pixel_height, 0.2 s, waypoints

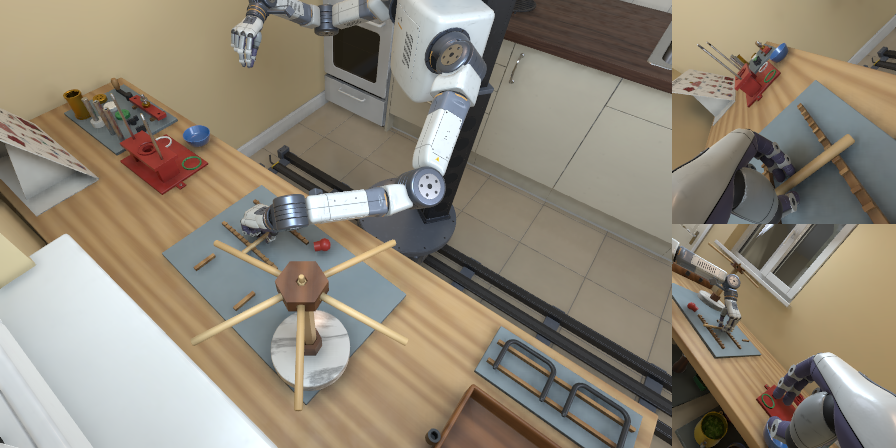R -275 642 1159, -17 87 -47, -20 -50 -84, 20, tips 15 29 124, 24 64 126, 6 64 125, -10 40 66, -21 39 60. L -187 815 609, -14 99 -2, 73 9 -68, 17, tips 15 -31 124, 24 -63 126, 7 -63 125, -10 -40 66, -21 -39 59. Base. Camera 850, 0 78 62, 100 0 0

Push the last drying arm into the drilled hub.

R248062209500500501499t500499500i500501500m500500500r500500499l500500500 L263234035500500500490t500496500i500507500m500504500r500500500l500500500 B500500500
